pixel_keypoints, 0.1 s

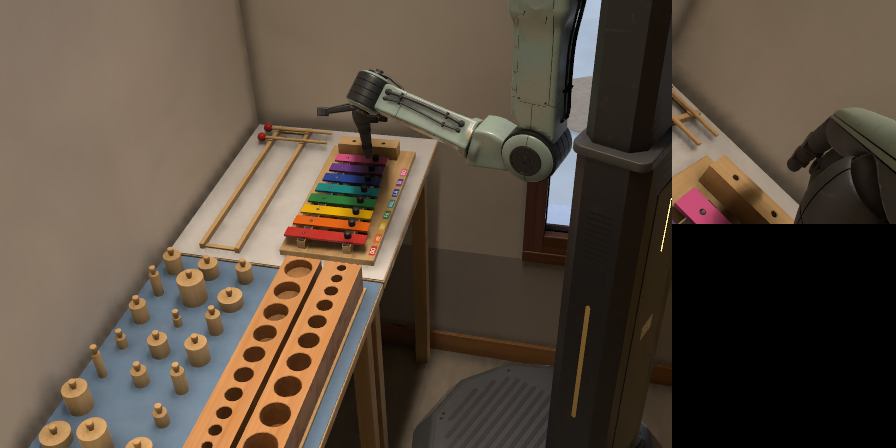R 74 -207 1866, 10 62 78, 5 -79 61, 71, tips 20 -4 149, 20 118 150, 7 53 90, -13 48 80. Base. Camera 1814, -8 -80 -60

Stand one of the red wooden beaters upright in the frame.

R514287506518365508520329503t500511500i500490500m500499501r500500500 B500500500
